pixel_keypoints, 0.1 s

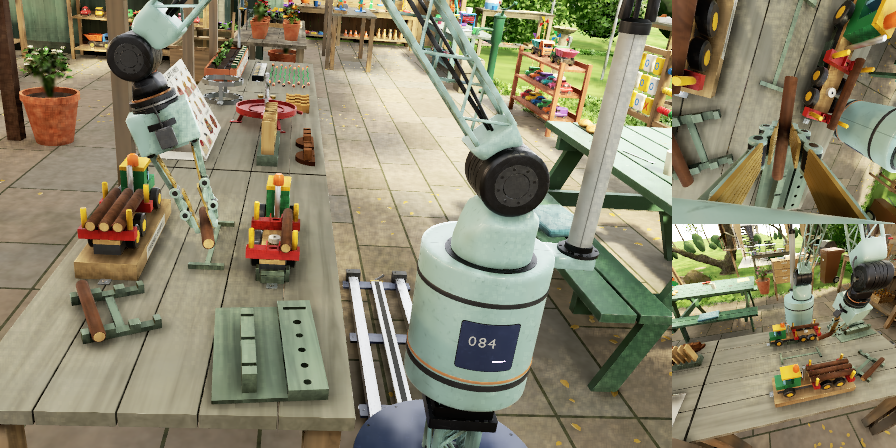R -273 -13 1263, 28 88 39, 93 -35 11, 22. Base. Camera 667, 7 -91 -40

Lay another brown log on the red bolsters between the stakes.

R362404528385481528394476525
